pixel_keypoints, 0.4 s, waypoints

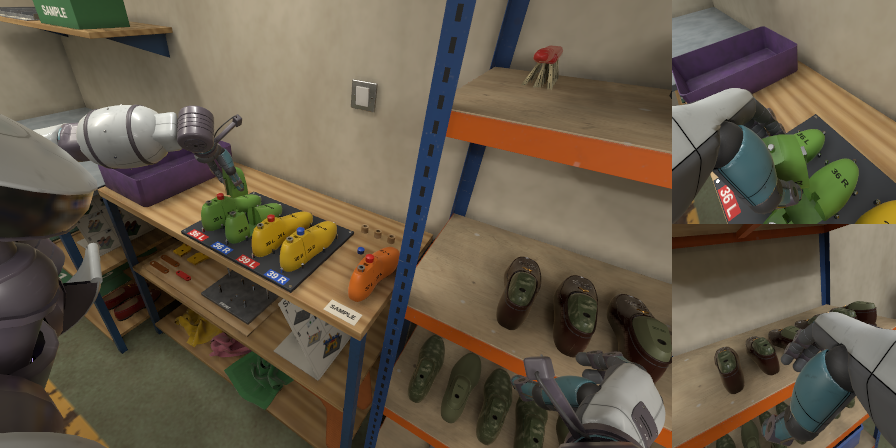R 308 210 476, -1 20 98, 97 -23 5, 80, tips 21 8 153, 30 108 155, 6 108 154. L -310 -128 1039, 34 68 65, 62 36 -70, 54, tips 21 -21 153, 30 -95 155, 6 -96 154. Base. Camera 1514, 4 -82 -57

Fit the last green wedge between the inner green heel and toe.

R792765500684738500754711500t500500500i500500500m500500500 L387407478415455499401450479t507445480i499537489m500521494 B500500500
